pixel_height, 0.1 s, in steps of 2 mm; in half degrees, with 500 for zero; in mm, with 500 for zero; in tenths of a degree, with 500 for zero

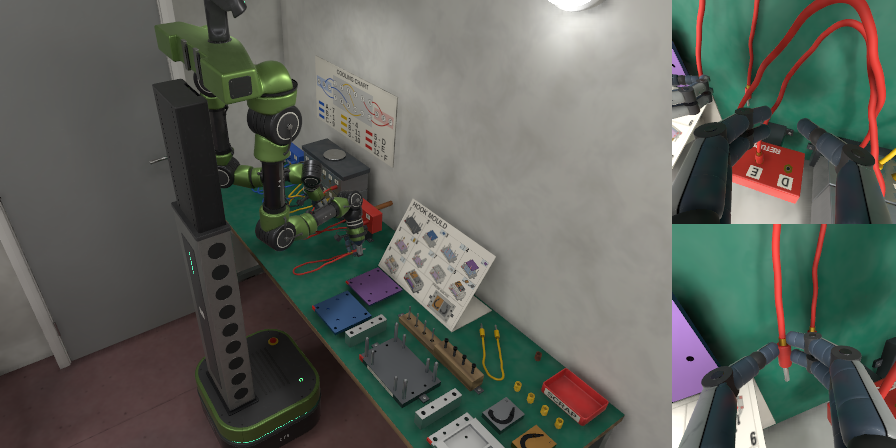R 61 1260 1613, -5 96 27, -43 -27 86, 8, tips 0 -13 143, 12 11 145, -12 13 146. L -53 1188 1756, 35 94 -4, -52 23 83, 28, tips 0 23 145, 12 -22 146, -12 -22 147. Base. Camera 2150, 0 57 82, 100 1 0

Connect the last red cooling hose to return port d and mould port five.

R350254453535499517492t500518491i500485494m500484493 L331222481502507506499t500501500i500500500m500500500 B500500500
